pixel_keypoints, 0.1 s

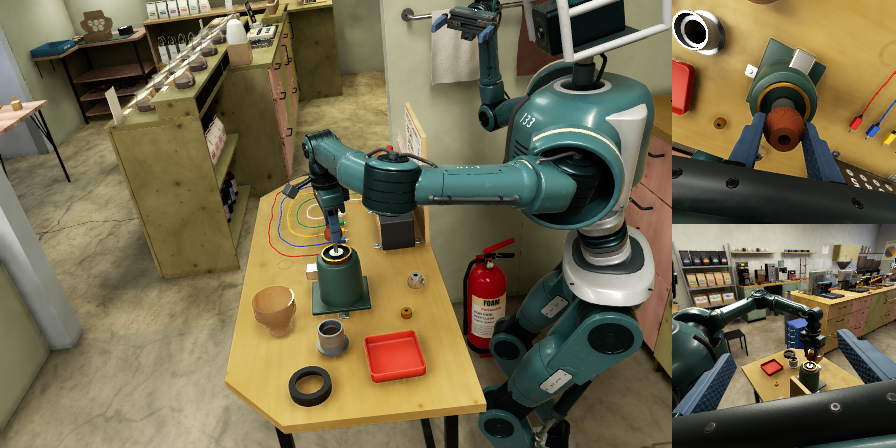R 298 -468 1259, -52 55 -66, -86 -35 38, 110. L -6 17 1173, 12 85 51, -25 -47 85, 40. Base. Camera 798, -12 -85 -51

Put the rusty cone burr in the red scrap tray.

R637192500 L489439499490502493502514505 B500500500
